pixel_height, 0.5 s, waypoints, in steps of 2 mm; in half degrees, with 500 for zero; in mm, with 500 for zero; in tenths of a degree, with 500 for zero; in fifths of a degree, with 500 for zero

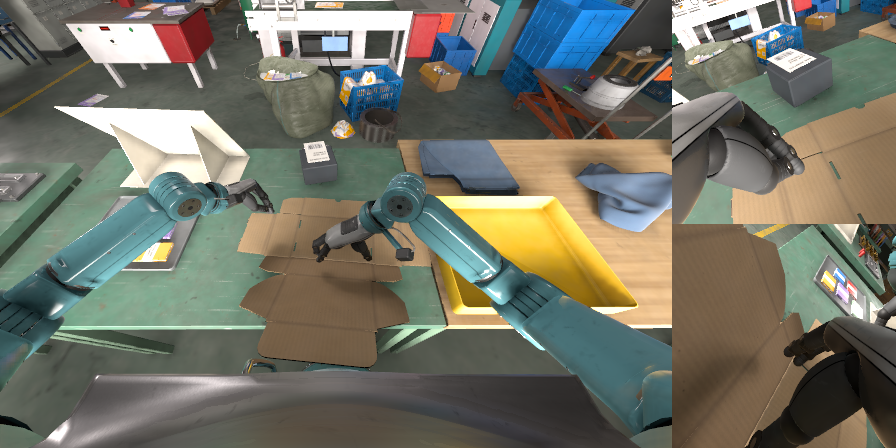R 18 482 248, 4 100 0, -100 4 4, 96, tips 15 -12 123, 21 106 124, 4 106 125. L -180 465 377, 45 89 0, 0 -1 -100, 0, tips 14 -50 121, 21 -45 123, 8 -52 125. Base. Head 0 54. Camera 1378, 0 81 58, 100 0 0

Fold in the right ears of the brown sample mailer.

R343256448500500500500t500500500i500500500m500500500 L305185457500500554500t506472483i497520489m497513493 B500500500 E499500
